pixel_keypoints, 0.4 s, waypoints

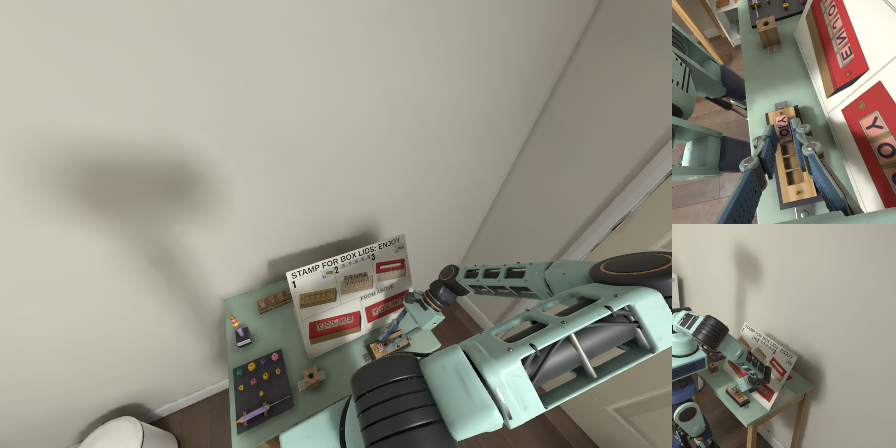R 164 365 702, -61 74 27, -39 -58 71, 21. Camera 786, 0 -77 -63

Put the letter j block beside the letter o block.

R577629472554677468544655479
